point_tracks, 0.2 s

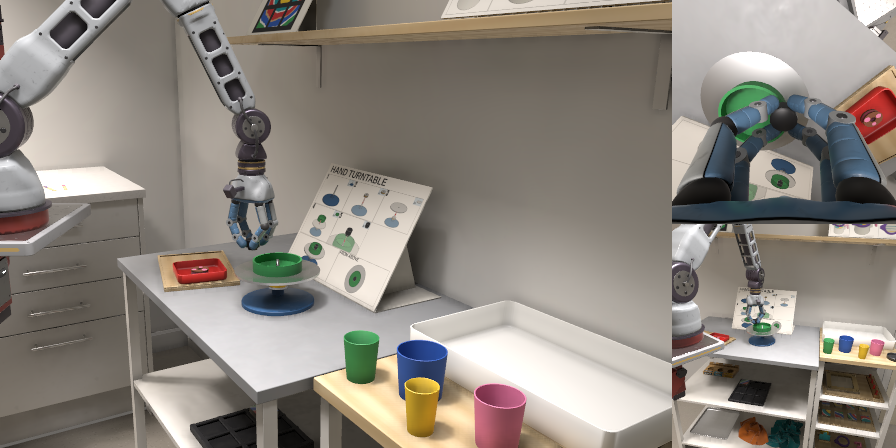R -184 36 1440, -2 97 24, -89 -12 43, 8, tips 18 -13 146, 18 12 146, -18 11 146, -18 -12 146. Base. Camera 523, 1 -97 -24
0: (250.8, 185.7, 1.411)
1: (257.0, 240.2, 1.433)
2: (246.2, 238.5, 1.446)
3: (0.018, -0.013, 0.146)
4: (0.018, 0.012, 0.146)
5: (-0.018, 0.011, 0.146)
6: (-0.018, -0.012, 0.146)
base: (0.000, 0.000, 0.000)

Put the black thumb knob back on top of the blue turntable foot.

0: (269.9, 187.7, 1.412)
1: (275.3, 241.4, 1.440)
2: (266.3, 241.2, 1.441)
3: (0.018, -0.011, 0.146)
4: (0.018, 0.009, 0.145)
5: (-0.018, 0.009, 0.145)
6: (-0.018, -0.009, 0.145)
